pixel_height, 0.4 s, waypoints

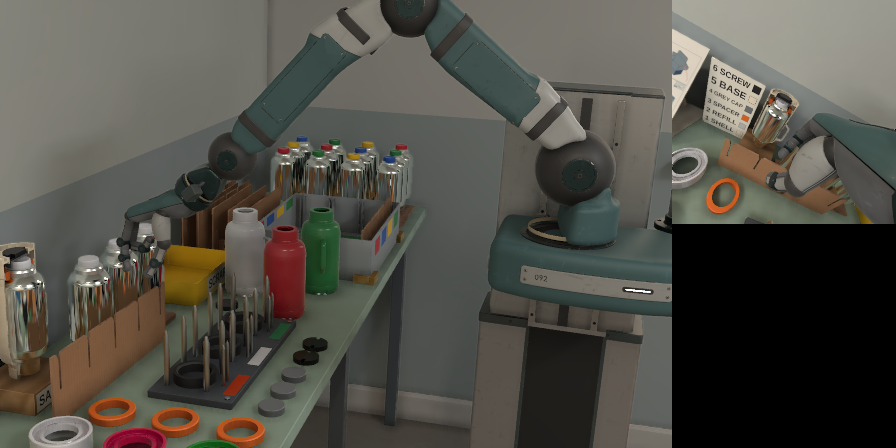R -300 460 1328, -19 96 -18, -91 -11 39, 14, tips 15 27 124, 15 68 125, 7 43 74. Base. Camera 689, 1 27 96, 100 -4 0

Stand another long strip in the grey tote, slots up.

R135272216500500501500t500499500i500500500 B500500500
